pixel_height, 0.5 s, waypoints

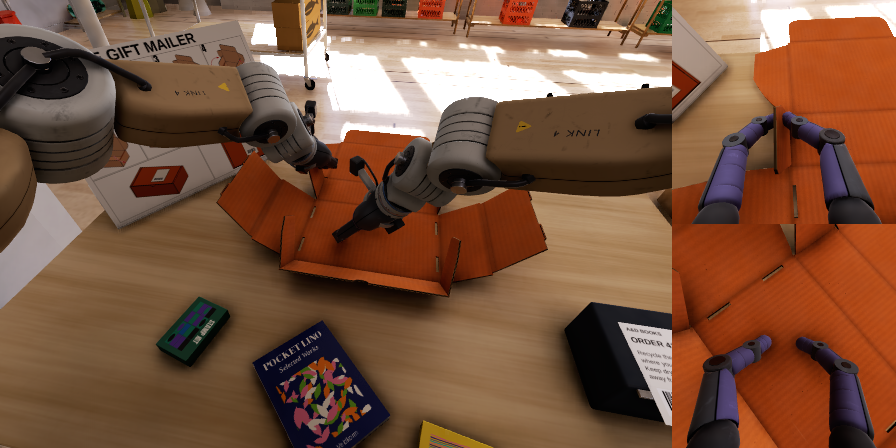R 31 427 426, -34 84 42, 78 0 62, 28, tips 0 -23 146, 0 22 146. L -38 391 585, 15 69 70, 98 -1 -21, 0, tips 0 4 145, 0 -9 146. Base. Head 9 44. Camera 446, 0 70 72, 100 0 0

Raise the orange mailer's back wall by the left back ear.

R353233009499500498517t500493501i500510503 L314165076500499501500t500475484i500535475 B500500500
